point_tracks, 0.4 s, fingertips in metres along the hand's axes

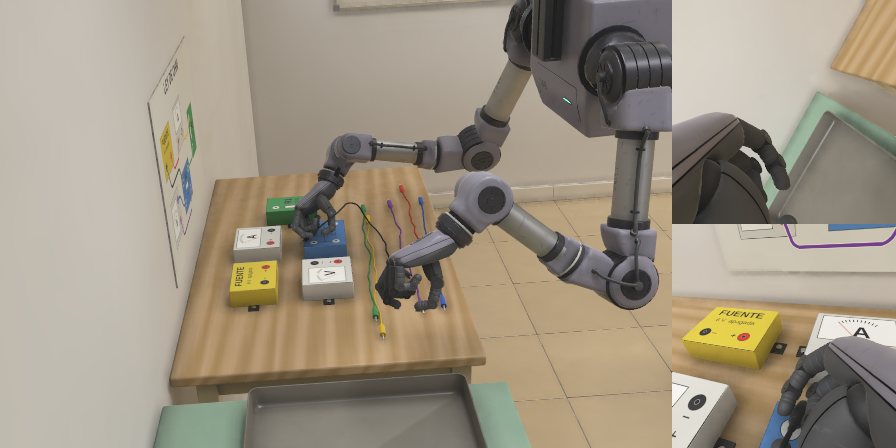R -43 33 1979, 22 95 -24, -97 23 1, 9, tips 15 29 109, 22 62 110, 5 44 73, -11 40 66, -27 38 59. L 114 141 1362, -10 100 1, 99 10 -7, 10, tips 16 -29 108, 22 -64 110, 5 -44 74, -11 -40 66, -27 -38 60. Base. Camera 918, -6 -90 -42
0: (305.7, 189.0, 2.007)
1: (322.5, 235.9, 1.979)
2: (310.5, 238.7, 1.979)
3 thumb: (0.015, 0.029, 0.109)
4 index: (0.022, 0.062, 0.110)
5 middle: (0.005, 0.044, 0.073)
6 ring: (-0.011, 0.040, 0.066)
7 little: (-0.027, 0.038, 0.059)
10: (413.3, 236.3, 1.361)
11: (415.4, 311.7, 1.361)
12: (396.5, 309.7, 1.363)
13 thumb: (0.016, -0.029, 0.108)
14 index: (0.022, -0.064, 0.110)
15 middle: (0.005, -0.044, 0.074)
16 ring: (-0.011, -0.040, 0.066)
17 little: (-0.027, -0.038, 0.060)
base: (0.000, 0.000, 0.000)

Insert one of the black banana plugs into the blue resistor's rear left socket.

0: (301.9, 183.1, 2.005)
1: (318.7, 229.9, 1.976)
2: (306.1, 232.8, 1.976)
3 thumb: (0.016, 0.029, 0.108)
4 index: (0.022, 0.064, 0.110)
5 middle: (0.005, 0.044, 0.075)
6 ring: (-0.012, 0.040, 0.065)
10: (413.2, 236.2, 1.361)
11: (415.3, 311.7, 1.362)
12: (396.4, 309.7, 1.364)
13 thumb: (0.016, -0.028, 0.108)
15 middle: (0.005, -0.044, 0.075)
